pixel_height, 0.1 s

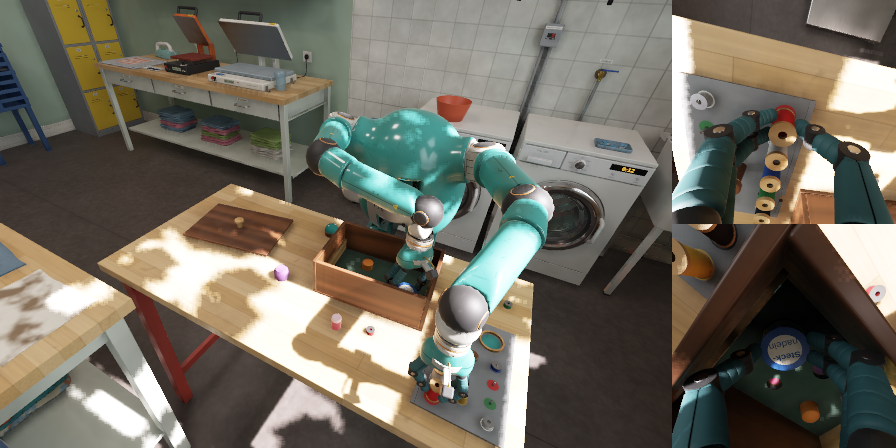R 202 621 590, -2 100 -1, -93 -2 -36, 48, tips 0 -33 145, 12 32 146, -12 33 146. L 216 635 340, 3 100 -1, -95 3 33, 18, tips 0 19 145, 12 -15 146, -12 -18 146. Base. Camera 679, 2 58 81, 100 -3 0

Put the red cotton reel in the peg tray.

R406289053500500500485t500511497i500491498m500491498 L434389039500500500485t500491496i500506497m500508498 B500500500
